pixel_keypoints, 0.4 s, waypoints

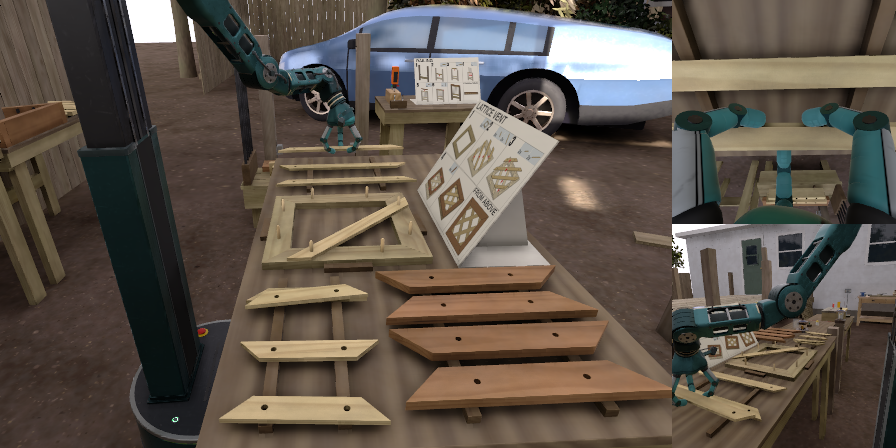R 17 -249 1436, 1 90 45, -88 -20 44, 48, tips 0 -31 138, 27 16 140, -29 17 140. Base. Camera 1321, -1 -90 -45

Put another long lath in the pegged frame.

R504329494511384496497381492t500501500i499500500m504498498 B500500500
